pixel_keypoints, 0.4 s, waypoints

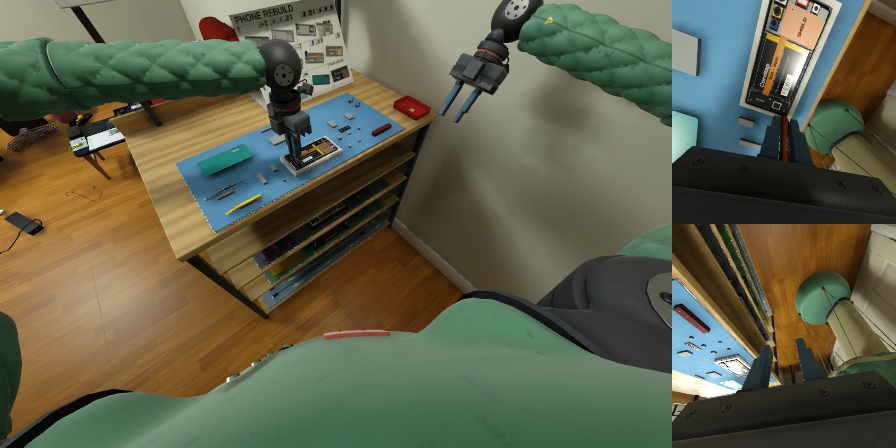R 306 -293 597, -39 74 55, 62 65 -44, 34. L -115 -203 628, 0 56 83, 71 58 -39, 12. Base. Camera 494, 0 -55 -83

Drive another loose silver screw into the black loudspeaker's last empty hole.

R647259500 L451329502458394503459388501 B500500500
